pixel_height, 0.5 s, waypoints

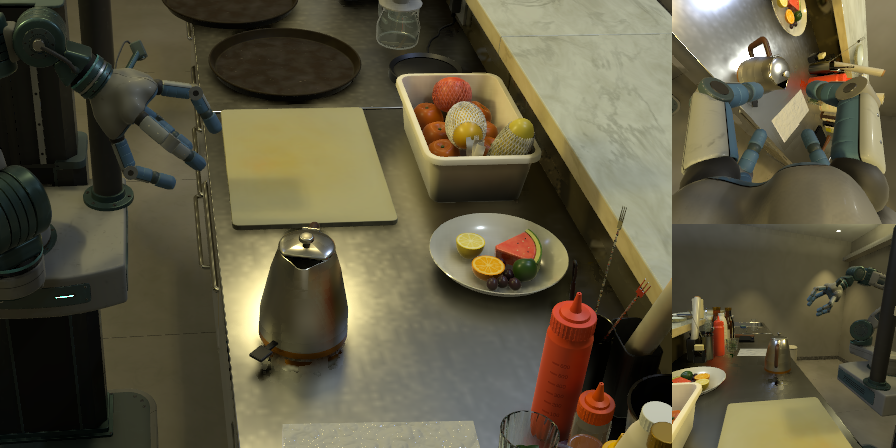R -171 831 1403, 75 66 2, 28 -29 -92, 81, tips 0 -49 157, 51 0 158, 0 51 158, -51 0 158. Camera 1169, 3 56 83, 100 -5 0

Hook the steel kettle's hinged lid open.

R220158331465475498485t500507499i488500498m500488498r512500498
